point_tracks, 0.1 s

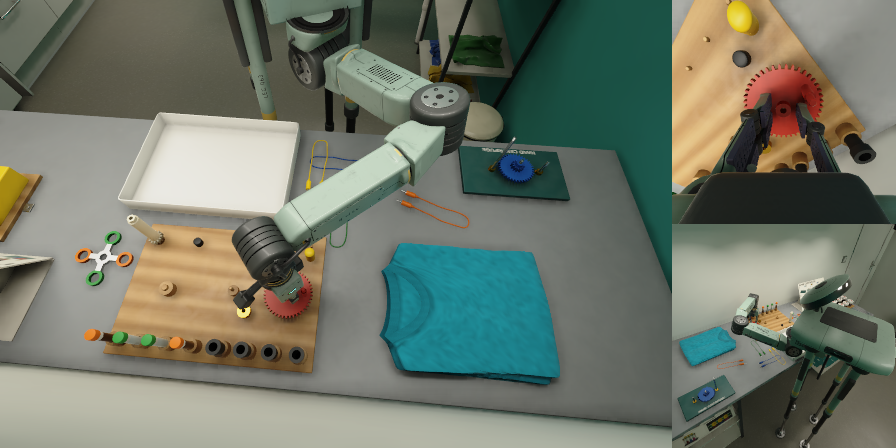R -105 142 661, -1 44 90, 66 67 -33, 31. Base. Camera 720, 0 -44 -90
0: (276.7, 272.8, 0.554)
1: (278.7, 280.6, 0.670)
2: (293.2, 298.3, 0.653)
base: (0.000, 0.000, 0.000)

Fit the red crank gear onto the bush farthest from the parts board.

0: (276.9, 273.3, 0.557)
1: (278.9, 281.0, 0.673)
2: (293.3, 298.7, 0.656)
